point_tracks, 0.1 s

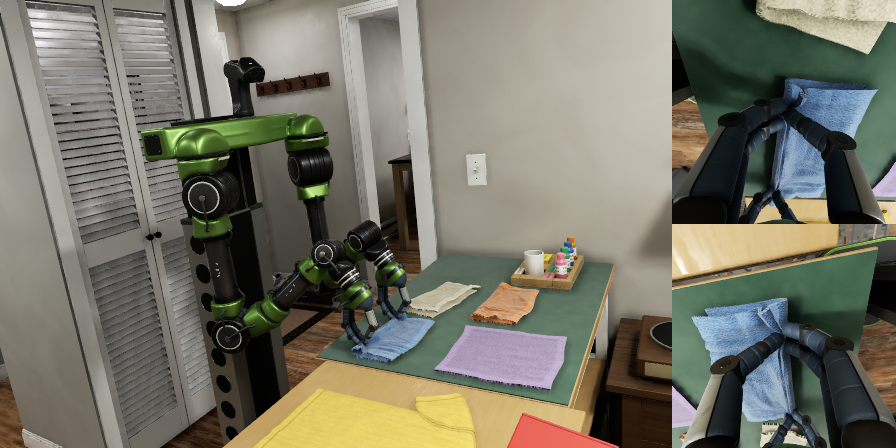R 66 294 1335, 12 97 22, -80 -3 61, 0, tips 0 -9 145, 12 6 146, -12 7 147. L 167 253 1469, 12 97 21, 82 2 -57, 0, tips 0 9 145, 12 -5 147, -12 -5 147. Base. Camera 1437, -12 -97 -22
0: (355.3, 293.6, 1.309)
1: (364.0, 338.1, 1.329)
2: (357.5, 336.8, 1.341)
3: (0.000, -0.009, 0.145)
4: (0.012, 0.006, 0.146)
5: (-0.012, 0.007, 0.147)
10: (389.6, 272.2, 1.443)
11: (397.1, 312.9, 1.463)
12: (390.8, 312.1, 1.474)
13: (0.000, 0.009, 0.145)
14: (0.012, -0.005, 0.147)
15: (-0.012, -0.005, 0.147)
base: (0.000, 0.000, 0.000)

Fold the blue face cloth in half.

0: (353.6, 294.5, 1.313)
1: (362.2, 338.9, 1.333)
2: (355.8, 337.6, 1.345)
3: (0.000, 0.009, 0.135)
4: (0.012, -0.009, 0.138)
5: (-0.012, -0.011, 0.138)
10: (388.1, 273.0, 1.446)
11: (395.6, 313.6, 1.466)
12: (389.3, 312.8, 1.478)
13: (0.000, -0.012, 0.133)
14: (0.012, 0.013, 0.138)
15: (-0.012, 0.012, 0.138)
